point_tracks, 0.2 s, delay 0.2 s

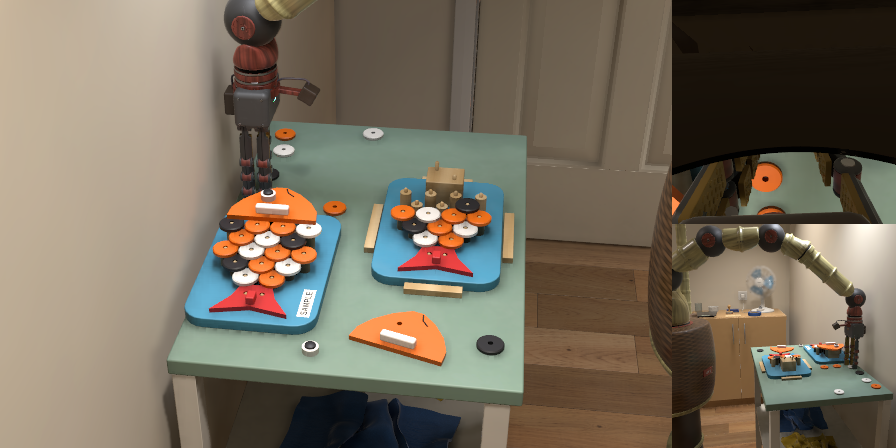R -116 -60 1679, 1 84 55, 15 -54 83, 43. Base. Camera 1669, -2 -84 -55
0: (257.1, 115.5, 1.614)
1: (256.5, 194.7, 1.653)
2: (264.8, 174.0, 1.705)
base: (0.000, 0.000, 0.000)

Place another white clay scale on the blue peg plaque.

0: (257.0, 117.7, 1.616)
1: (256.6, 196.7, 1.655)
2: (264.9, 176.0, 1.707)
